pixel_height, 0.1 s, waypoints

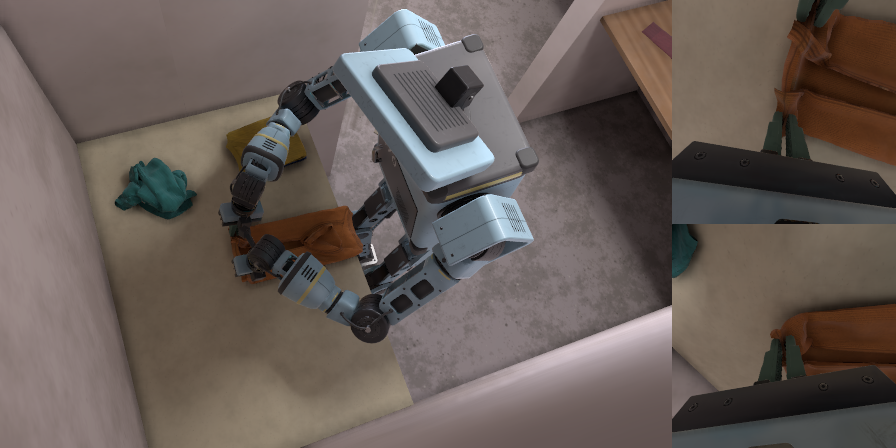R -120 1610 590, -21 95 -22, 92 27 29, 8. L -82 1611 472, -29 96 4, 92 26 31, 7. Base. Camera 1670, 10 93 36, 99 -11 0

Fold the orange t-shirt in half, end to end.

R240228075496500511501 L251268074496500512499 B500500500
